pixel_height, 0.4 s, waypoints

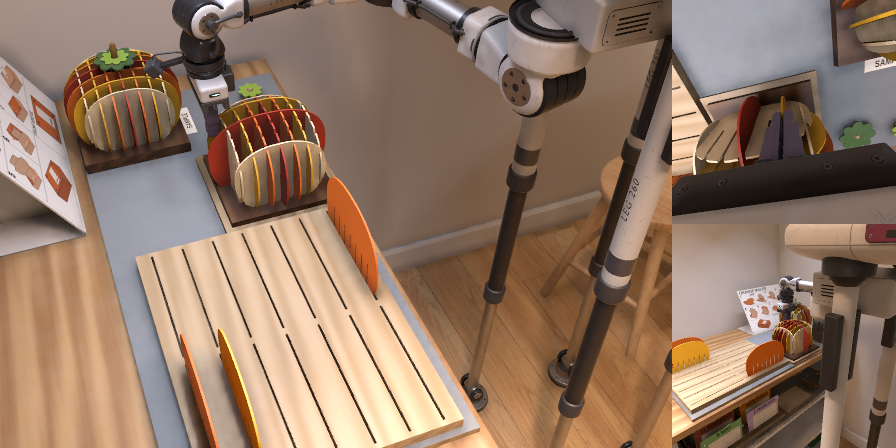R -214 884 1174, 0 100 1, -36 -1 93, 2. Base. Camera 1016, 0 69 72, 100 -1 0

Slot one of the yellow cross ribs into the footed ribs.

R212127131500500500511 B500500500
